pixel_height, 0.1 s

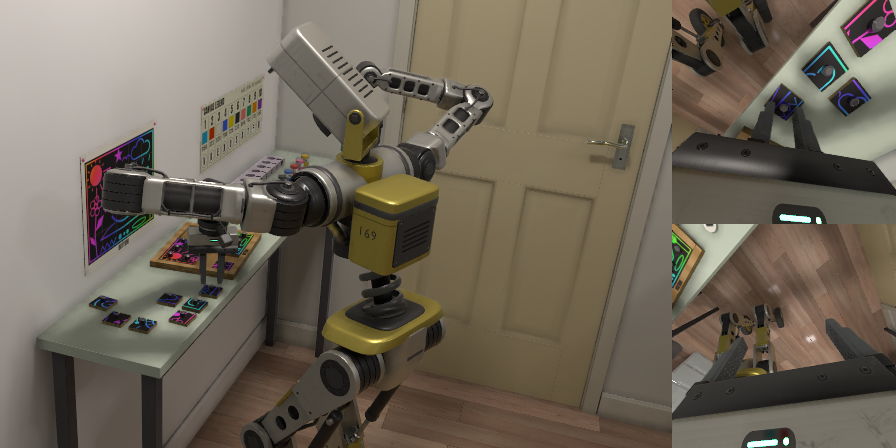R 119 648 1997, 0 100 0, 65 0 76, 110. L -214 863 1644, 0 100 0, -97 0 -24, 26. Base. Camera 904, 3 39 92, 100 -9 0

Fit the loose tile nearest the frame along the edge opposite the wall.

R359152257 L211277039500500500500 B500500500
